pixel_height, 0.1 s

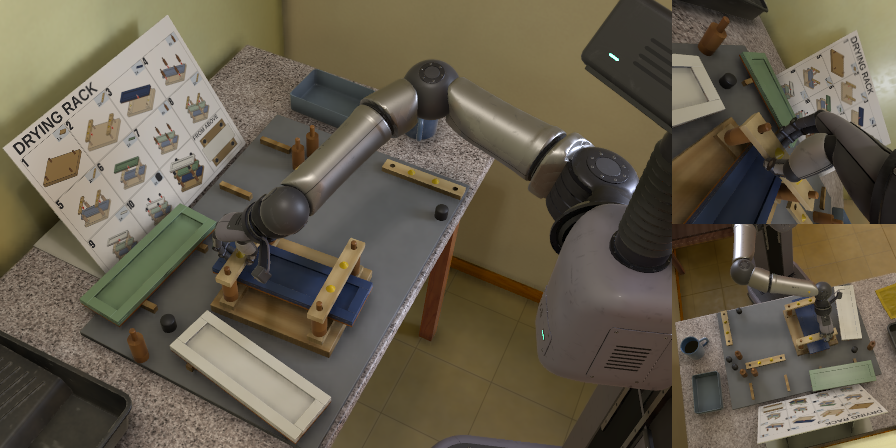R -149 945 753, 4 99 16, -91 -3 40, 23, tips 13 21 104, 20 56 105, 6 57 105, -8 36 47. Base. Camera 1055, 1 75 66, 100 -1 0

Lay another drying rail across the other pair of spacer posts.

R238255109500500500504t500498500i500503500m500503500r500500500 B500500500
